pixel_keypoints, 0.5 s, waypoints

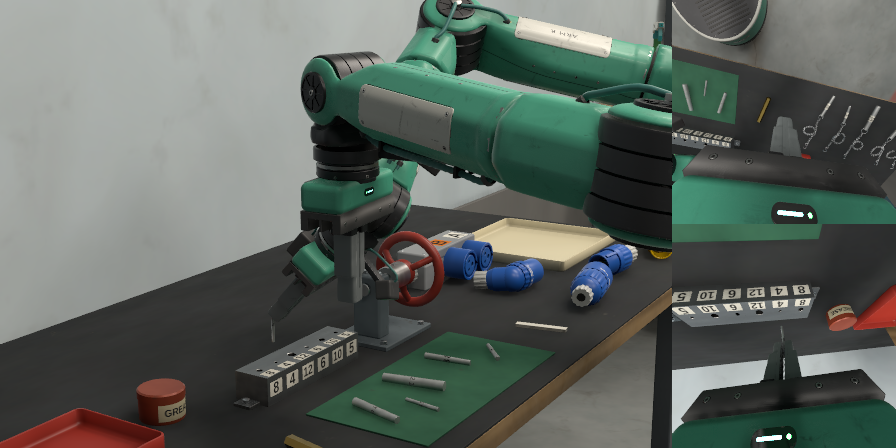R -74 115 1453, -59 68 44, -42 21 -88, 4. L 14 68 1128, 2 97 24, -51 21 -83, 0. Camera 559, -2 -97 -23

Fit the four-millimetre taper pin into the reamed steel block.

R499557500450641499444648502 L511427500508600500517592500
